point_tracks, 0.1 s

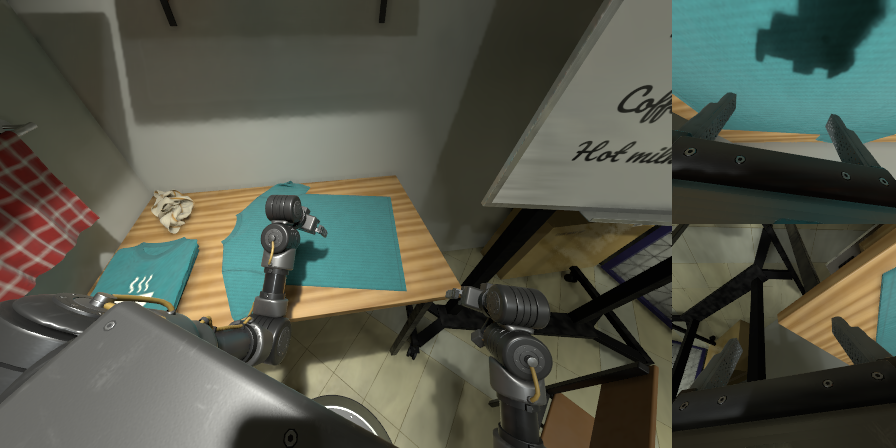R 374 215 616, 18 30 94, -93 -27 26, 110. L -93 17 773, 20 27 94, -92 -28 27, 110. Base. Head 23 46. Camera 691, 0 -70 -72
0: (492.1, 303.0, 0.503)
1: (497.5, 310.2, 0.599)
2: (446.1, 293.1, 0.633)
10: (295.5, 217.8, 0.660)
11: (291.7, 222.7, 0.791)
12: (325.2, 233.5, 0.755)
base: (0.000, 0.000, 0.000)
head: (0.400, 0.801)

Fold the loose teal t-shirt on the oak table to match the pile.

0: (491.2, 302.3, 0.504)
1: (496.8, 309.6, 0.599)
2: (445.5, 292.6, 0.633)
10: (295.0, 217.8, 0.660)
11: (291.3, 222.8, 0.791)
12: (324.8, 233.5, 0.755)
base: (0.000, 0.000, 0.101)
head: (0.398, 0.800)
